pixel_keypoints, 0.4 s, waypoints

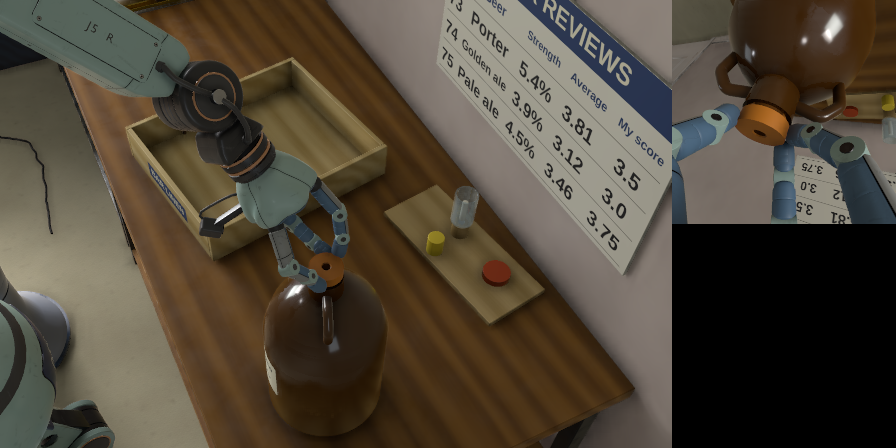R -9 33 946, 54 66 53, 28 -73 62, 28, tips 0 -47 147, 9 5 147, -8 5 148. Base. Camera 1042, 2 -65 -76

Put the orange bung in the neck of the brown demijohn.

R434438500485566497498513502t500492500i502501500m498501500
